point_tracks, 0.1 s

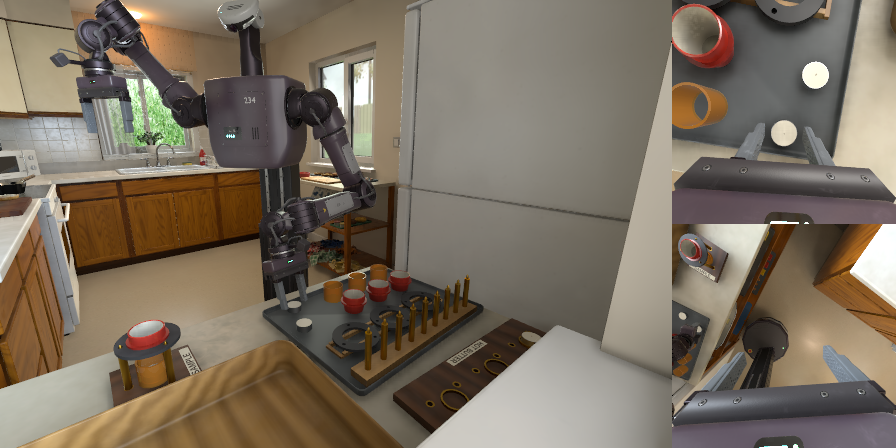R -579 -246 840, 1 96 26, -96 -6 27, 110. L -111 203 868, 22 97 5, -70 19 -68, 54. Base. Camera 452, -1 -97 -26
0: (99.9, 76.5, 0.809)
1: (129.3, 126.7, 0.823)
2: (89.8, 127.5, 0.857)
10: (282.8, 255.6, 0.862)
11: (281.7, 304.6, 0.842)
12: (303.7, 294.8, 0.893)
base: (0.000, 0.000, 0.000)

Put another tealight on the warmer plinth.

0: (100.0, 76.5, 0.809)
1: (129.3, 126.7, 0.823)
2: (89.9, 127.5, 0.857)
10: (283.1, 258.3, 0.864)
11: (284.7, 305.9, 0.851)
12: (301.3, 298.5, 0.889)
